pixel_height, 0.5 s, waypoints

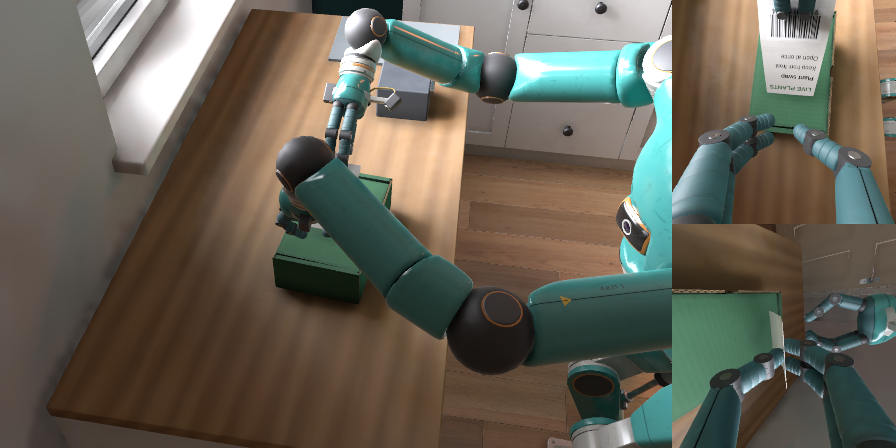R -6 774 913, -21 58 -79, -16 -81 -56, 0, tips 0 -7 144, 12 6 146, -12 6 146. L -41 795 787, 2 90 43, 97 9 -22, 20, tips 0 19 145, 12 -18 146, -12 -18 147. Base. Camera 951, -1 71 71, 100 1 0

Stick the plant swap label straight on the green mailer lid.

R337168161t500506497i500495498m500495498 L315227156500500500501t500500500i500500500m500500500 B500500500
